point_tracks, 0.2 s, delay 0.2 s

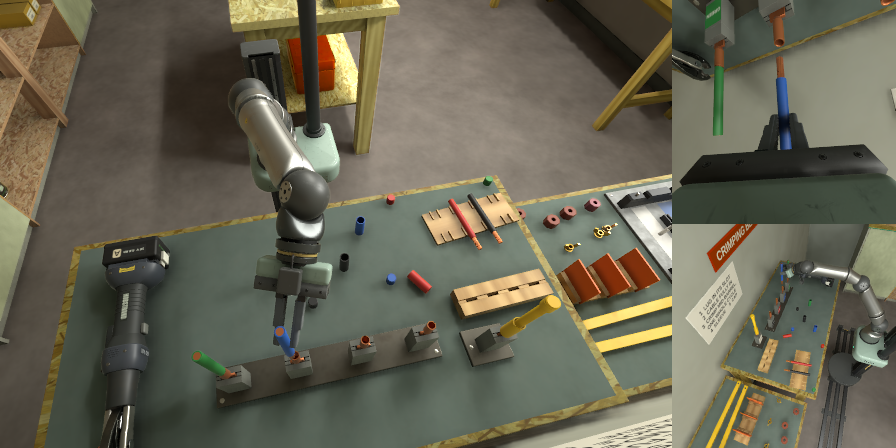R -77 176 546, -13 99 3, 99 13 -7, 15. Base. Camera 1938, 1 -53 -85
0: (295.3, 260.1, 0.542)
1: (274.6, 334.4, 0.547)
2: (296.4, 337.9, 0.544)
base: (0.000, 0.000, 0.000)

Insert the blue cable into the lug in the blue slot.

0: (298.4, 258.8, 0.553)
1: (282.2, 332.4, 0.557)
2: (294.5, 334.4, 0.555)
